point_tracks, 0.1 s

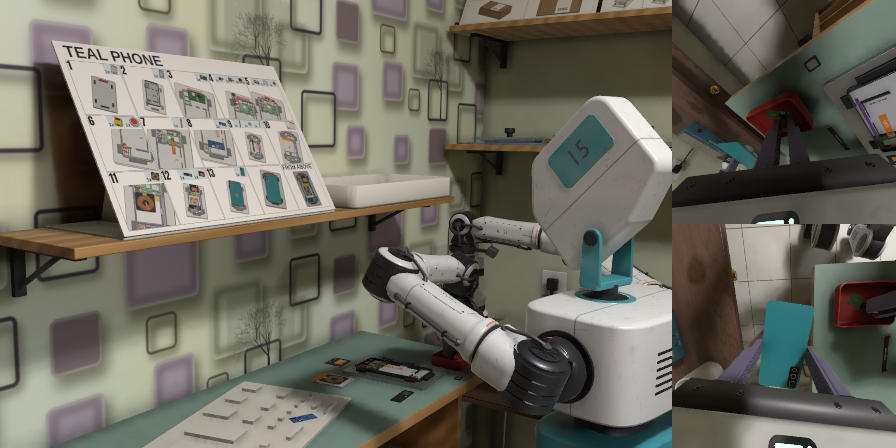R 324 255 1864, -1 99 12, -74 7 -67, 78. L 273 299 1692, 2 79 62, -88 31 -36, 12. Base. Camera 541, 1 -99 -13
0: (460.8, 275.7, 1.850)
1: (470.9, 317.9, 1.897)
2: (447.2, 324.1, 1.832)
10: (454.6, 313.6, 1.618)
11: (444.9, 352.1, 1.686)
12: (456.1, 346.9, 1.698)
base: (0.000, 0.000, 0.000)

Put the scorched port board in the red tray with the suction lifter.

0: (460.7, 275.8, 1.850)
1: (469.7, 318.3, 1.894)
2: (448.4, 323.9, 1.835)
10: (454.6, 314.9, 1.619)
11: (447.0, 352.7, 1.689)
12: (453.9, 349.5, 1.696)
